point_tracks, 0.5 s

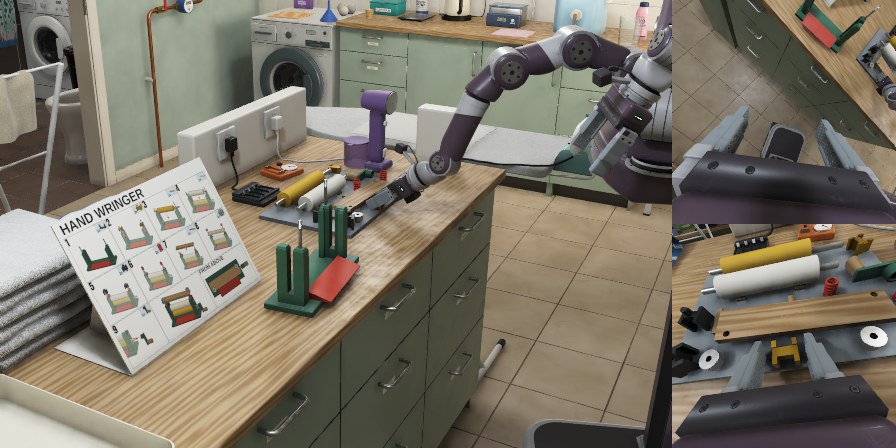R 109 -64 2137, -72 39 57, 45 -36 82, 55. L 460 -126 1462, -48 75 46, -6 -55 84, 94. Base. Camera 836, 0 -92 -40
0: (411.5, 179.6, 2.069)
1: (370.4, 203.6, 2.106)
2: (381.9, 194.1, 2.168)
10: (631.9, 98.9, 1.408)
11: (579.2, 138.9, 1.510)
12: (599.4, 168.8, 1.415)
base: (0.000, 0.000, 0.000)

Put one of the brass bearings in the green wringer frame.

0: (411.5, 179.5, 2.069)
1: (374.7, 200.0, 2.129)
2: (377.9, 197.4, 2.146)
10: (631.8, 99.0, 1.408)
11: (579.2, 138.9, 1.510)
12: (599.4, 168.8, 1.415)
